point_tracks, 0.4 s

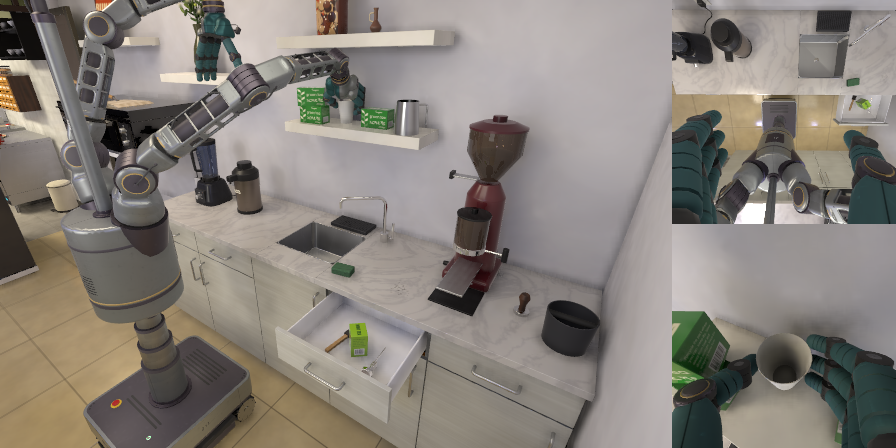R 51 -597 1767, 13 18 98, 99 7 -15, 76, tips 0 -53 232, 37 50 235, 0 51 235, -37 50 235. L -484 -638 1521, 1 90 44, 81 25 -53, 202, tips 0 120 232, 37 -117 234, 0 -117 234, -37 -117 234. Camera 1816, -2 -90 -44
0: (342.4, 90.5, 1.650)
1: (335.6, 103.4, 1.774)
2: (354.7, 103.7, 1.760)
3: (0.000, -0.053, 0.232)
4: (0.037, 0.050, 0.235)
5: (0.000, 0.051, 0.235)
6: (-0.037, 0.050, 0.235)
10: (218.0, 43.4, 1.468)
11: (239.7, 75.3, 1.462)
12: (206.4, 74.0, 1.579)
13: (0.000, 0.120, 0.232)
14: (0.037, -0.117, 0.234)
15: (0.000, -0.117, 0.234)
16: (-0.037, -0.117, 0.234)

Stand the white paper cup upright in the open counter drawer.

0: (342.4, 90.4, 1.651)
1: (337.5, 103.3, 1.774)
2: (352.8, 103.5, 1.762)
3: (0.000, -0.045, 0.230)
4: (0.037, 0.046, 0.234)
5: (0.000, 0.045, 0.233)
6: (-0.037, 0.046, 0.234)
10: (218.0, 43.4, 1.468)
11: (239.7, 75.3, 1.463)
12: (206.4, 74.0, 1.580)
